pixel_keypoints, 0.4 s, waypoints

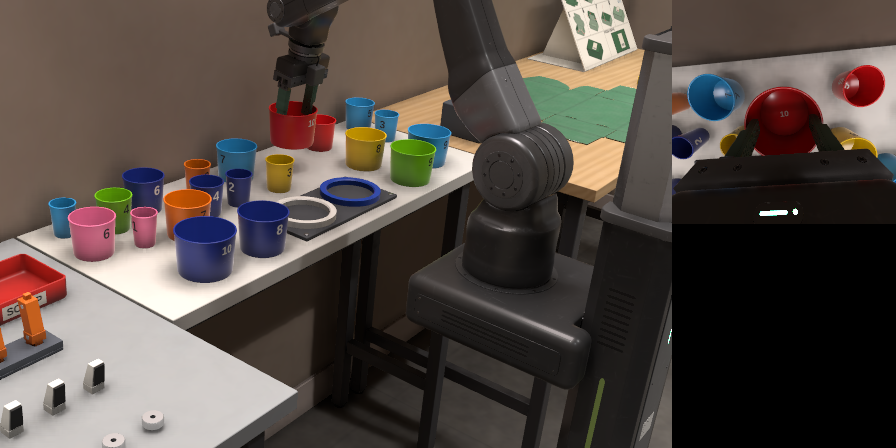R -84 -223 1782, -19 84 51, 62 -30 73, 68. Base. Camera 1478, 6 -90 -42

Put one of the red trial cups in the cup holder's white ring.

R473250445446346444479330449 B500500500
